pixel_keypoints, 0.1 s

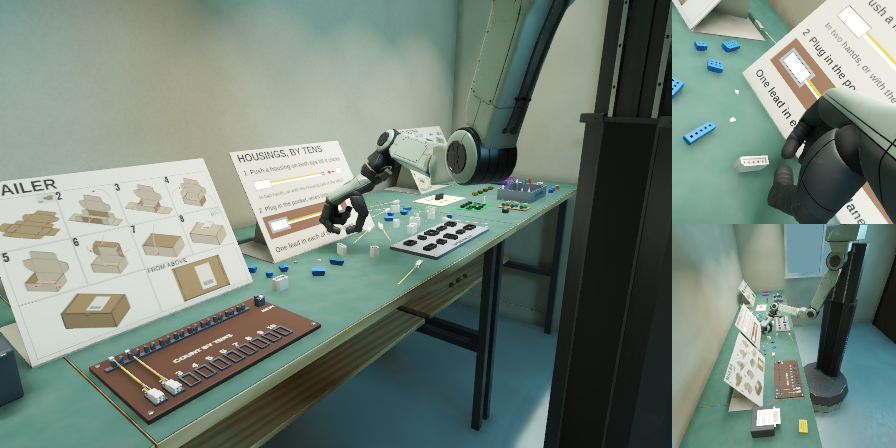R 19 27 1154, -1 97 26, -98 -5 18, 2, tips 22 41 129, 24 71 131, 8 52 89, -14 48 79. Base. Camera 1157, -2 -96 -26

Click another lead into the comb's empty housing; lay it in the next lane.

R516443541517507541512507541t500500500i500500500m499500500r500500499 B500500500
